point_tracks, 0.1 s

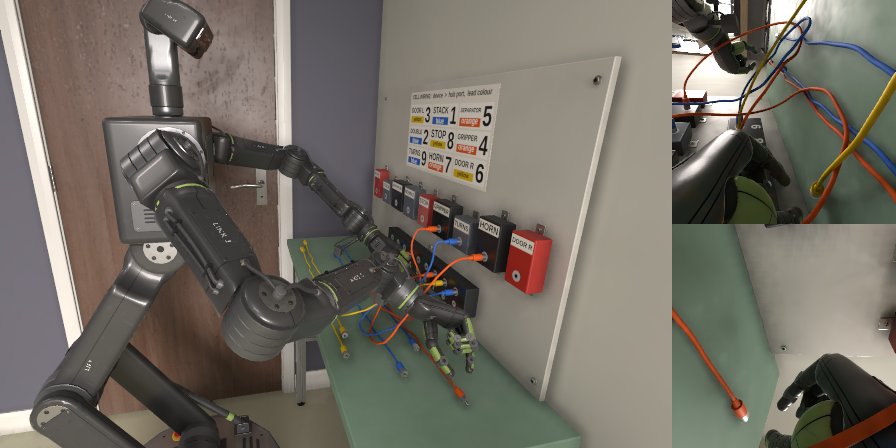R 221 258 666, 19 88 -44, 98 -12 17, 11, tips 15 28 124, 15 65 125, 6 43 75, -10 40 66, -22 39 59. L 194 153 1058, 70 68 21, -10 -20 97, 12, tips 15 -28 125, 15 -66 125, 7 -44 75, -10 -40 67, -22 -40 59. Base. Camera 497, 2 -96 -29
0: (437.4, 301.7, 0.719)
1: (450.1, 368.0, 0.663)
2: (465.8, 364.8, 0.668)
3: (0.015, 0.028, 0.124)
4: (0.015, 0.065, 0.125)
5: (0.006, 0.043, 0.075)
6: (-0.010, 0.040, 0.066)
7: (-0.022, 0.039, 0.059)
10: (374.6, 248.4, 1.032)
11: (401.4, 274.7, 1.073)
12: (404.5, 278.4, 1.042)
13: (0.015, -0.028, 0.125)
14: (0.015, -0.066, 0.125)
15: (0.007, -0.044, 0.075)
16: (-0.010, -0.040, 0.067)
17: (-0.022, -0.040, 0.059)
base: (0.000, 0.000, 0.000)

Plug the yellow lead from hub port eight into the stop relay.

0: (439.5, 309.8, 0.725)
1: (452.8, 376.2, 0.670)
2: (468.4, 372.8, 0.675)
4: (0.015, 0.066, 0.125)
7: (-0.021, 0.039, 0.059)
10: (375.5, 249.9, 1.034)
11: (402.1, 276.1, 1.075)
12: (405.2, 279.9, 1.044)
13: (0.015, -0.028, 0.124)
14: (0.015, -0.066, 0.126)
17: (-0.021, -0.040, 0.059)
